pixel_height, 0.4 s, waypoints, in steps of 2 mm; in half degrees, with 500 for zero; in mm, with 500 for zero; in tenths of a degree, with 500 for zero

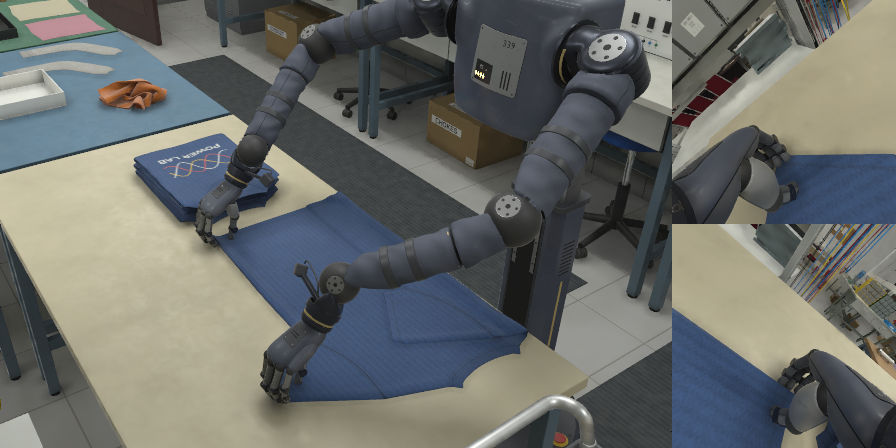R -268 967 1459, 1 100 0, -83 0 -56, 29, tips 14 25 125, 21 69 125, 4 70 125, -12 69 121, -28 71 109. L -88 967 980, -1 100 0, 83 0 56, 30, tips 15 -24 124, 21 -69 125, 4 -69 125, -13 -70 122, -28 -72 109. Base. Camera 1783, 0 54 84, 100 0 0

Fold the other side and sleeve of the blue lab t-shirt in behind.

R221238406500500500491t500505500i500496500m500495500r500496500l500495500 L286384406500500499489t500493500i500504500m500505500r500506500l500505500
